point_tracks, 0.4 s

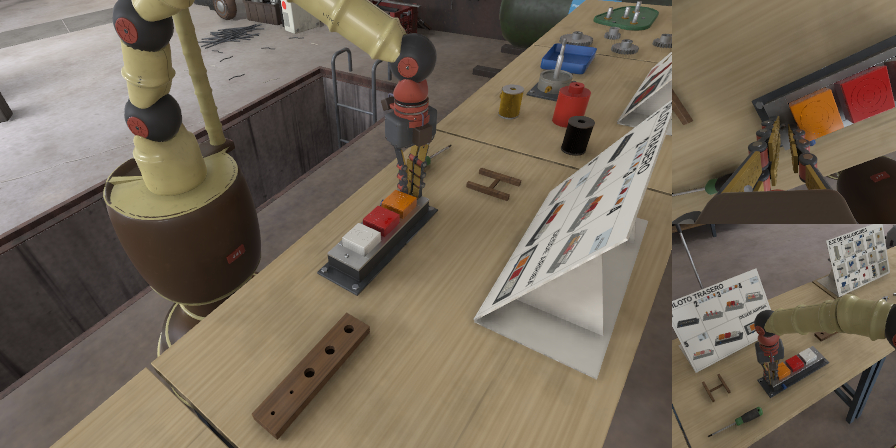R 158 -78 939, 9 76 65, -87 37 -32, 12. Base. Camera 628, -8 -76 -65
0: (409.5, 137.6, 0.862)
1: (414.2, 184.4, 0.944)
2: (402.2, 189.5, 0.934)
base: (0.000, 0.000, 0.000)

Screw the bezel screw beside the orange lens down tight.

0: (409.9, 137.6, 0.862)
1: (413.8, 185.0, 0.943)
2: (403.5, 188.7, 0.936)
